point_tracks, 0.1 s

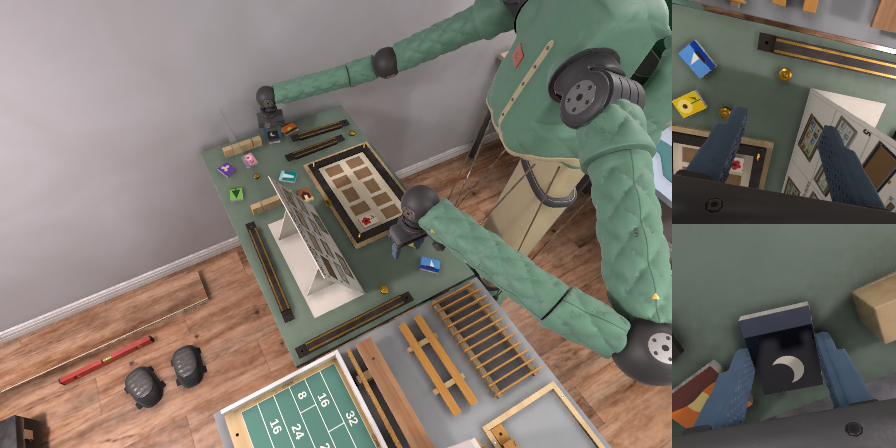R -282 -400 1772, -1 55 83, -97 21 -15, 49. L 193 69 1081, 0 56 83, -90 37 -25, 58. Base. Camera 1267, 1 -56 -83
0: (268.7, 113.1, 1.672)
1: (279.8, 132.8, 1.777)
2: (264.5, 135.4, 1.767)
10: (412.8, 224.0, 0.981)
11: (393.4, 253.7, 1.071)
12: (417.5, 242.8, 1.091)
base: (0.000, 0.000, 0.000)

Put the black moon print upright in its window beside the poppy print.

0: (268.8, 110.3, 1.655)
1: (279.5, 130.5, 1.760)
2: (265.3, 133.1, 1.750)
10: (412.9, 224.0, 0.981)
11: (393.4, 253.7, 1.071)
12: (417.5, 242.8, 1.091)
